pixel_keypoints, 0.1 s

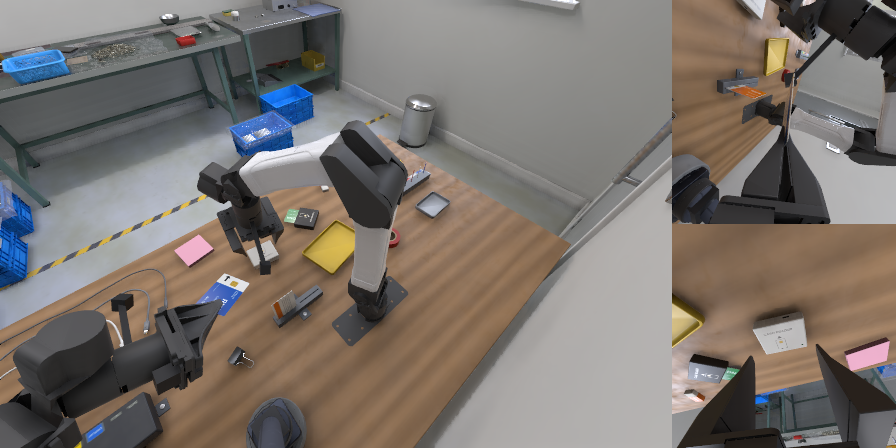R -192 58 710, -18 40 90, -86 38 -34, 75. L -207 138 480, 71 -19 67, 27 -81 -52, 0. Camera 1442, 0 -65 -76

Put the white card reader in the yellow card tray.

R420507504441522503407546504 L288673493374616491374627492
